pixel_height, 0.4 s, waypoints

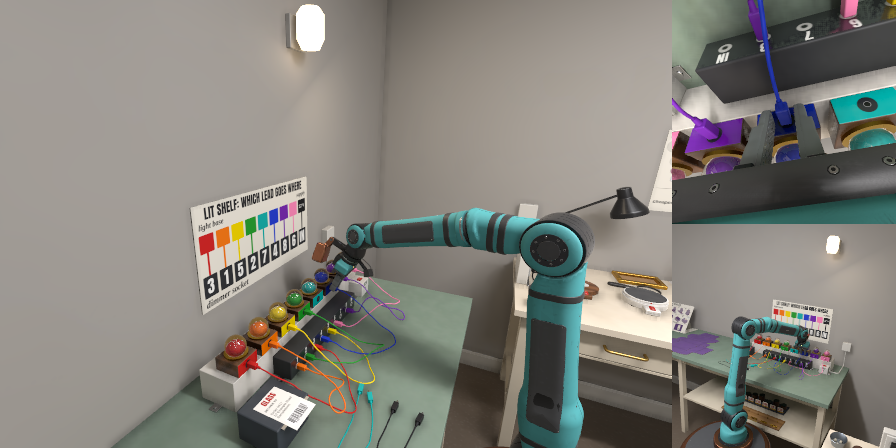R 2 565 1114, -39 90 19, -44 0 -90, 23. Camera 681, 0 29 96, 100 -1 0

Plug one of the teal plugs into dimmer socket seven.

R344291134501517502507
